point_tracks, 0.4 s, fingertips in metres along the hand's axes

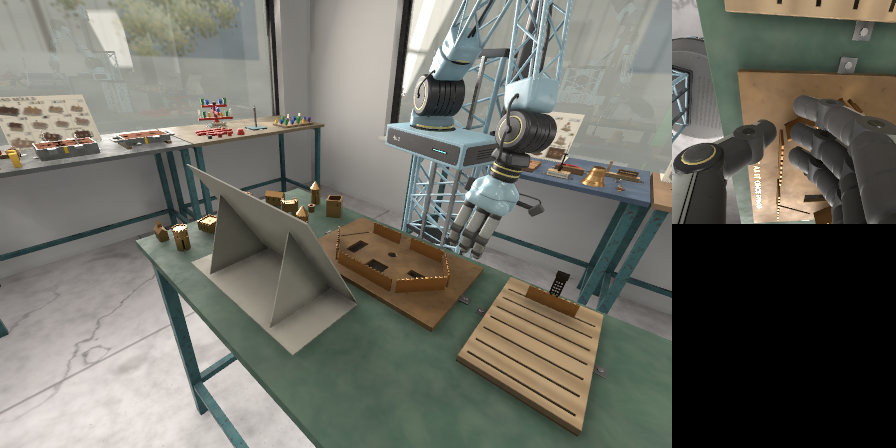R 336 46 758, -19 85 50, -67 26 -69, 14, tips 0 -20 176, 30 17 178, 0 17 178, -30 17 178. Base. Camera 483, 3 -88 -47
0: (490.0, 198.9, 0.698)
1: (471.3, 239.4, 0.769)
2: (466.3, 243.4, 0.746)
3 thumb: (0.000, -0.020, 0.176)
4 index: (0.030, 0.017, 0.178)
5 middle: (0.000, 0.017, 0.178)
6 ring: (-0.030, 0.017, 0.178)
base: (0.000, 0.000, 0.000)

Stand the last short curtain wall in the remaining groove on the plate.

0: (547.3, 211.3, 0.629)
1: (517.7, 252.7, 0.704)
2: (514.1, 257.7, 0.681)
4 index: (0.030, 0.018, 0.178)
5 middle: (0.000, 0.018, 0.178)
